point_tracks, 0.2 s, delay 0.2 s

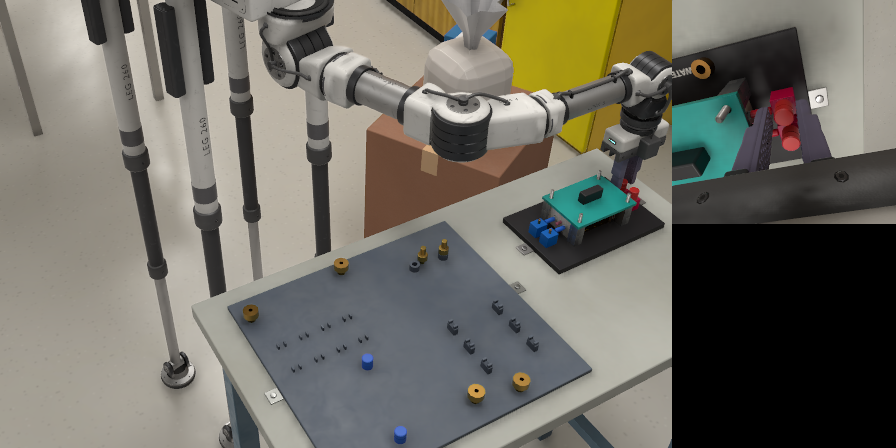R 535 -84 1578, 1 75 66, 87 -33 36, 23. Base. Camera 1038, 0 -75 -66
0: (637.0, 124.8, 1.499)
1: (613.6, 181.7, 1.570)
2: (631.2, 174.5, 1.586)
base: (0.000, 0.000, 0.000)

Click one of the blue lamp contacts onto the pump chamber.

0: (640.0, 109.2, 1.473)
1: (615.9, 167.8, 1.545)
2: (633.7, 160.7, 1.560)
